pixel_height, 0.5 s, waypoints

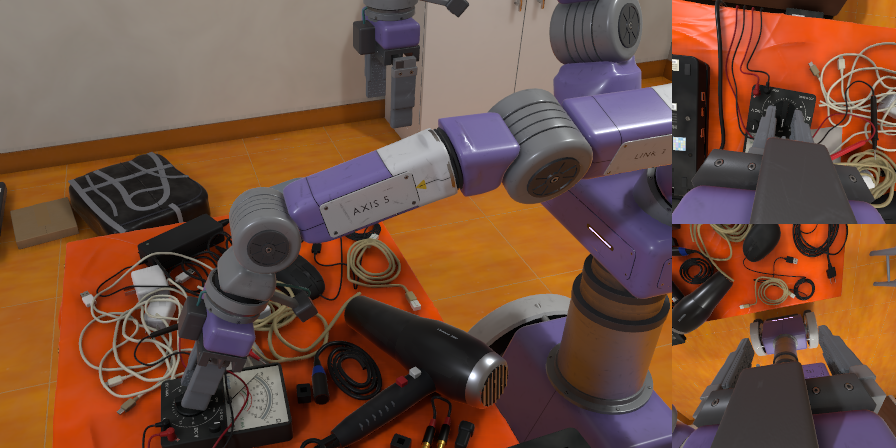R 63 397 877, 0 100 0, -28 0 96, 94. L -175 599 545, -42 90 -13, -21 5 98, 24. Camera 656, -1 56 83, 100 2 0

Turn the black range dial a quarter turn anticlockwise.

R387101258 L193390052500500501500
